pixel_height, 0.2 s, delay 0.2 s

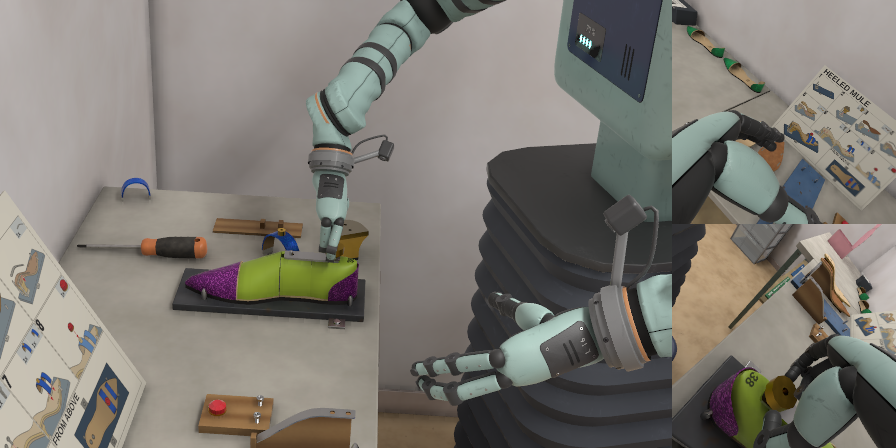R 26 689 1194, 0 100 1, -10 1 -100, 20, tips 13 17 91, 14 62 92, 5 36 62. L 126 456 662, -58 36 73, 67 -30 68, 81, tips 13 10 103, 18 -89 104, 3 -89 105. Base. Camera 769, 2 47 88, 100 -5 0

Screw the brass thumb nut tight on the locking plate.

R332253081499406499501t500499500m500500500 L462336313 B500500500
